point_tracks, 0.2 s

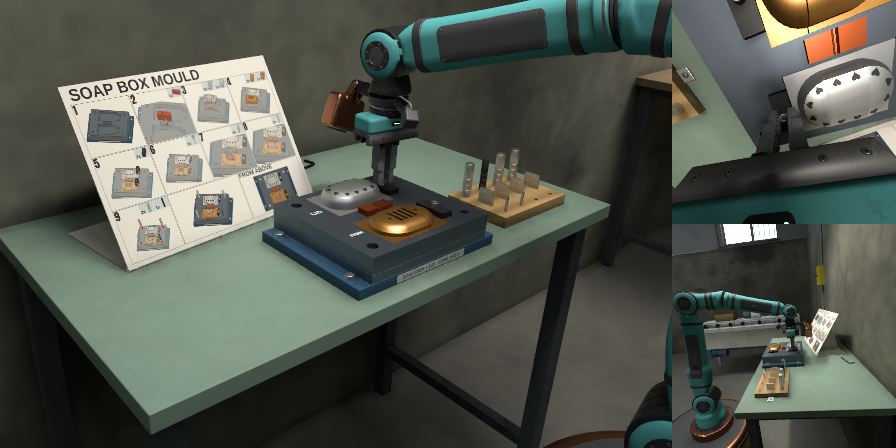R 86 -86 1194, -3 90 42, -82 22 -53, 12. Camera 1332, 3 -91 -42
0: (386.5, 111.7, 1.143)
1: (388.8, 174.4, 1.203)
2: (375.1, 177.5, 1.186)

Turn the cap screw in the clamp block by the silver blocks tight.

0: (386.4, 111.3, 1.142)
1: (387.6, 175.8, 1.193)
2: (376.6, 175.4, 1.193)
